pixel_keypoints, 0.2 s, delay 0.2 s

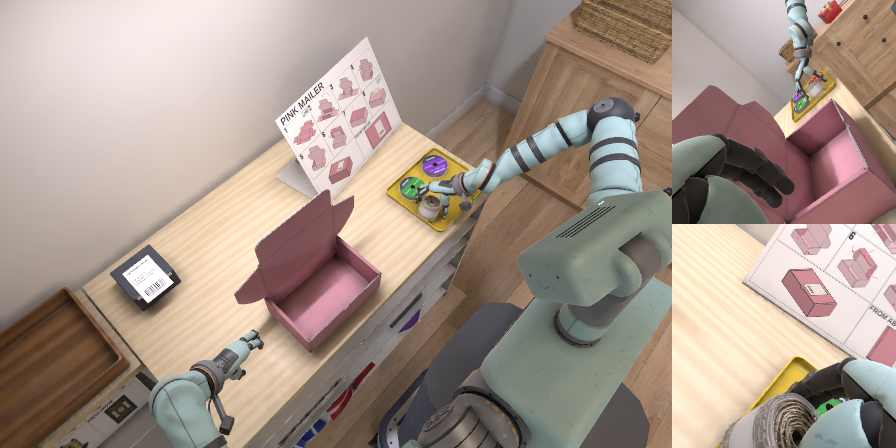R 266 -46 1320, -15 67 73, -77 -54 34, 74, tips 12 -4 105, 18 83 105, 4 82 105. L -171 268 934, 14 33 93, -48 85 -23, 47, tips 13 -10 105, 18 -69 105, 4 -70 105. Base. Camera 1131, -2 -54 -84

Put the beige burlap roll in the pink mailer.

R606428502605486503581463500t500507500i500491500m500492500 L392693500404724499423674501t500500500i500500500m500500500 B500500500
